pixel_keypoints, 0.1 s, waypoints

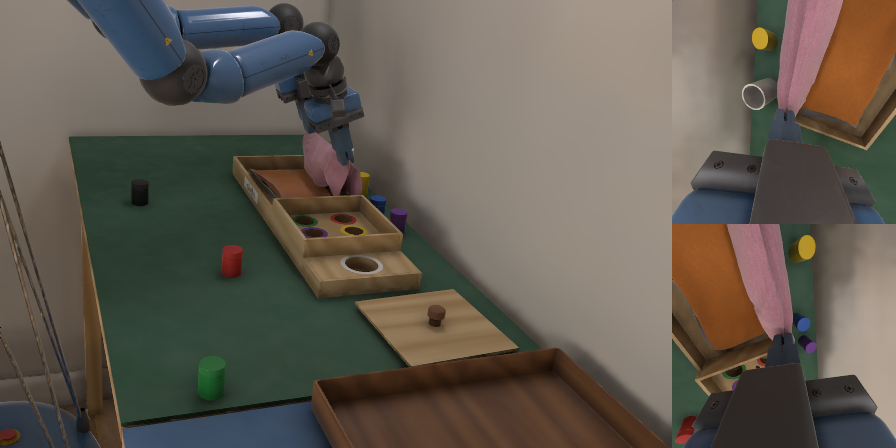R 17 -128 1435, 22 84 50, 91 -36 21, 3. L -53 -209 1603, 22 84 49, -91 36 -21, 3. Base. Camera 563, 11 -91 -39

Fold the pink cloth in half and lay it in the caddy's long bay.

R481325499490416498502408499 L449286499457368499469361499
